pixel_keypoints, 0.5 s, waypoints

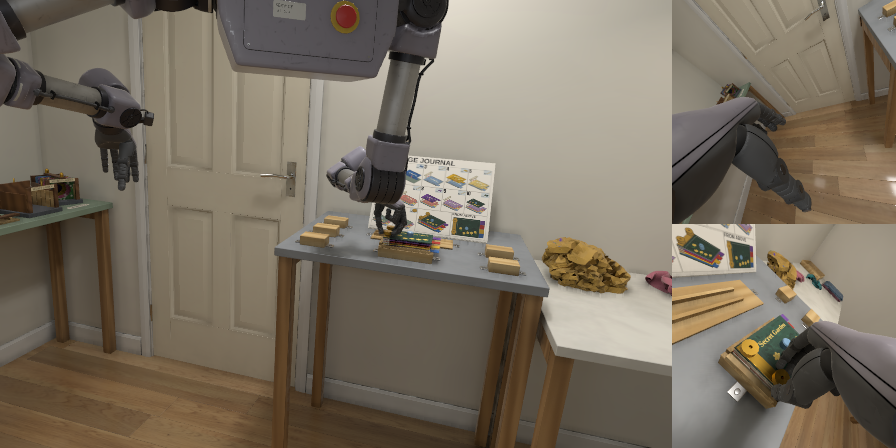R 155 18 1311, -7 97 25, 100 8 -4, 21, tips 13 27 125, 22 64 125, 5 63 125, -12 42 56, -28 39 51. L -485 -100 1025, -7 97 24, 26 25 -93, 96, tips 15 12 123, 26 -105 124, 5 -106 125, -16 -106 122, -40 -102 103. Base. Camera 400, 7 -97 -24

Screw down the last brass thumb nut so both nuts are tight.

R555448500546510484555506515t502496500i500504500m500505500r500499500l500500500 L289356500 B500500500
